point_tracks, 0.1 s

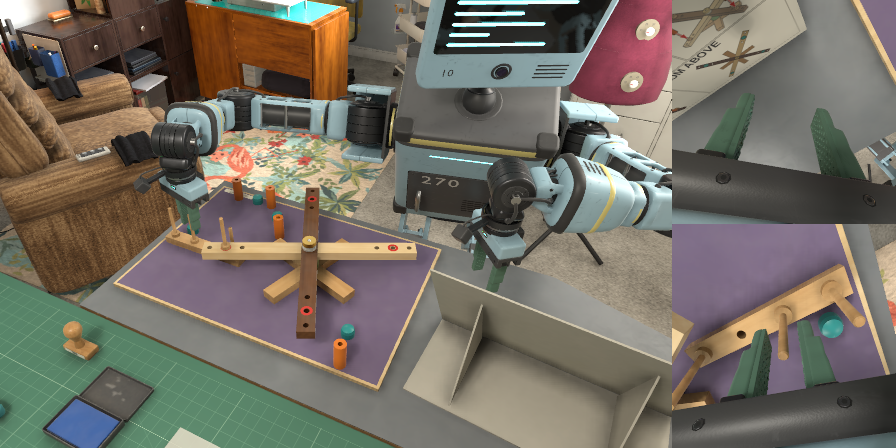R -331 -6 1146, -2 78 62, -77 -41 49, 25. L 284 97 957, -1 78 63, -23 -61 76, 51. Base. Camera 798, 1 -78 -62
0: (180.6, 176.1, 1.071)
1: (195.9, 224.4, 1.135)
2: (183.5, 216.3, 1.157)
10: (498.1, 225.3, 0.882)
11: (476.1, 261.6, 0.984)
12: (493.0, 287.5, 0.930)
base: (0.000, 0.000, 0.000)

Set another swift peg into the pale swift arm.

0: (181.1, 176.1, 1.071)
1: (192.5, 222.1, 1.141)
2: (186.9, 218.5, 1.151)
